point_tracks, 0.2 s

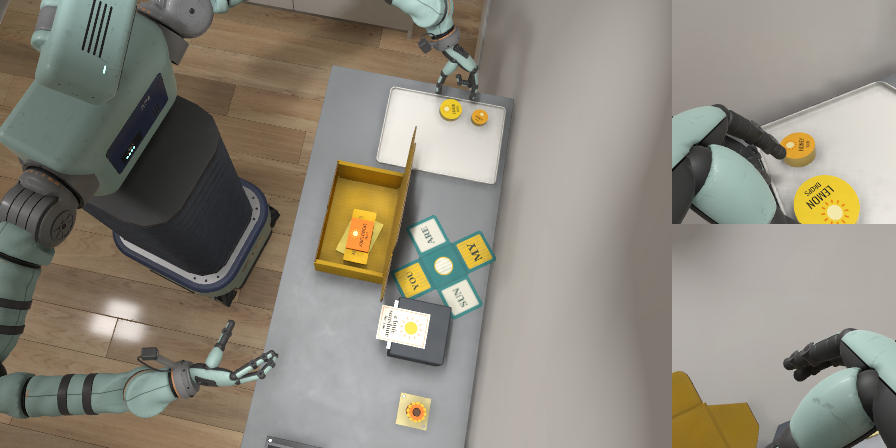R -151 204 1027, 61 -72 33, 78 47 -42, 81, tips 13 -10 103, 18 89 104, 3 90 105. L 278 -304 1357, -12 74 66, -98 -20 6, 44, tips 12 -1 105, 13 -78 106, 5 -37 62. Base. Camera 1280, 0 -27 -96
0: (202.1, 395.3, 0.987)
1: (229.0, 324.0, 1.048)
2: (270.1, 355.7, 1.006)
3: (0.013, -0.010, 0.103)
4: (0.018, 0.089, 0.104)
5: (0.003, 0.090, 0.105)
10: (468.6, 43.0, 1.278)
11: (441.3, 89.2, 1.359)
12: (468.4, 94.5, 1.356)
13: (0.012, -0.001, 0.105)
14: (0.013, -0.078, 0.106)
15: (0.005, -0.037, 0.062)
base: (0.000, 0.000, 0.000)

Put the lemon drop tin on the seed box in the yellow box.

0: (202.2, 395.3, 0.987)
1: (229.1, 324.0, 1.048)
2: (270.2, 355.7, 1.006)
10: (465.5, 53.5, 1.296)
11: (438.8, 98.6, 1.377)
12: (465.4, 103.8, 1.374)
13: (0.013, 0.000, 0.105)
15: (0.005, -0.037, 0.061)
